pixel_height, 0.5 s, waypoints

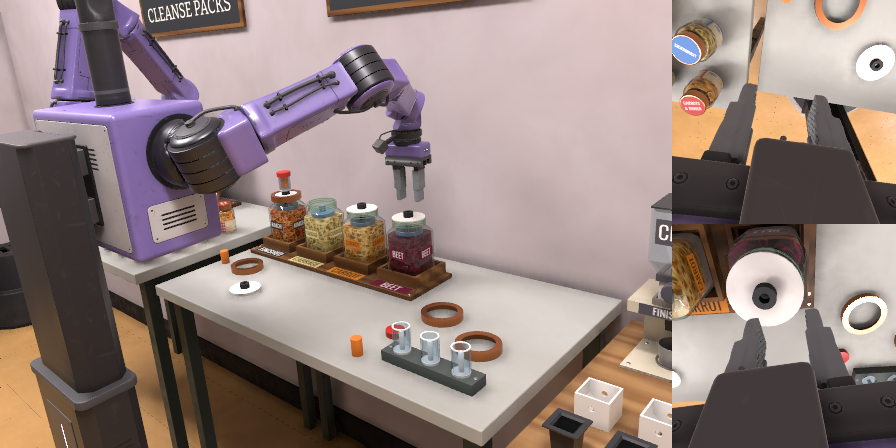R 139 378 1358, 0 100 0, 79 0 -61, 37. L -410 331 1560, 0 100 0, 71 0 -70, 46. Base. Camera 593, -3 30 95, 100 9 0

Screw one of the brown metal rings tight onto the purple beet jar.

R443254132500500500557 L193175262500500500500 B500500500
